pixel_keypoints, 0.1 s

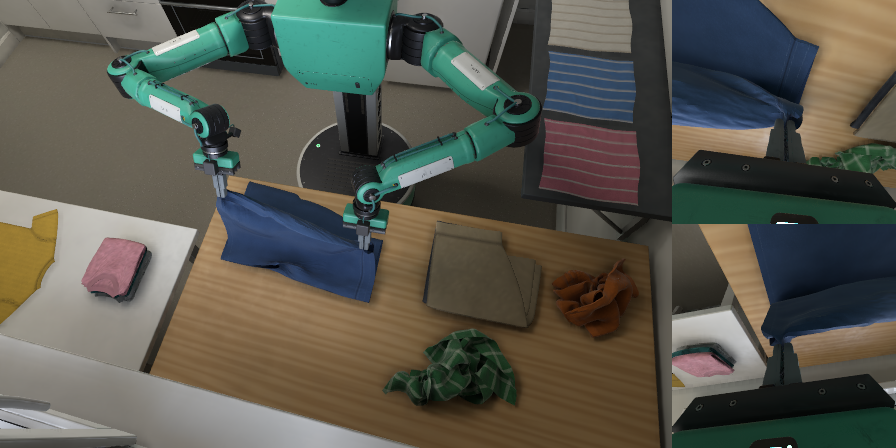R -317 -89 1189, -2 81 59, 97 16 -18, 2. L 77 55 1163, 1 71 70, 97 17 -19, 3. Base. Camera 1984, -9 -43 -90

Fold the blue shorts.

R386388527389445522393446523 L530476514530528510525525509 B500500500
